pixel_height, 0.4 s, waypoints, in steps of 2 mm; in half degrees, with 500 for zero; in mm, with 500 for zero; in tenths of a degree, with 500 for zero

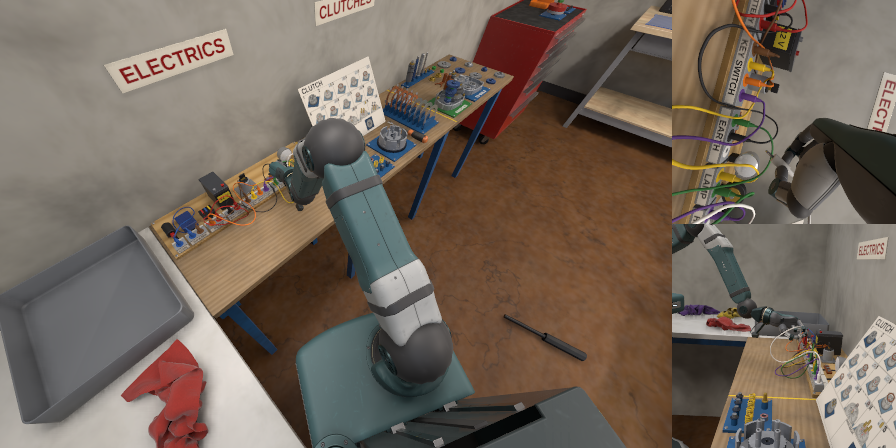R -178 646 733, 15 43 89, -95 -20 25, 0, tips 19 37 105, 19 56 107, 7 46 62. Base. Camera 1629, 0 81 59, 100 0 0

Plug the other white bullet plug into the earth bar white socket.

R284156487511498489500t501517491i505482487m500499500 B500500500
